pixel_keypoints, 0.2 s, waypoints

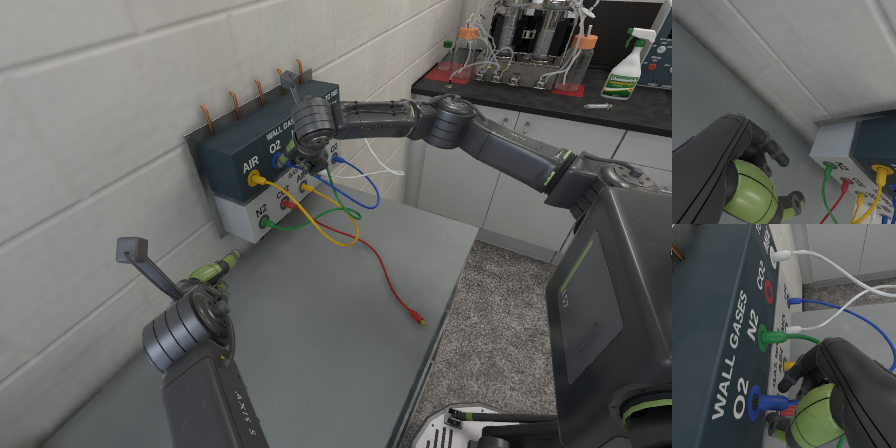R -108 -140 785, -67 34 66, 63 -21 75, 13, tips 15 27 124, 15 66 125, 6 43 74, -10 41 64, -21 39 58. L -180 61 560, 29 -42 86, 77 -43 -47, 17, tips 15 -24 124, 15 -69 125, 7 -43 74, -10 -40 66, -21 -39 59. Base. Camera 694, -4 -75 -66

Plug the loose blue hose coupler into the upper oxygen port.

R492374512450410503457407498t500500500i500500500m500500500r500500501l501500501 L338624501t500500500i499500500m500500500r500500499l500500500 B500500500
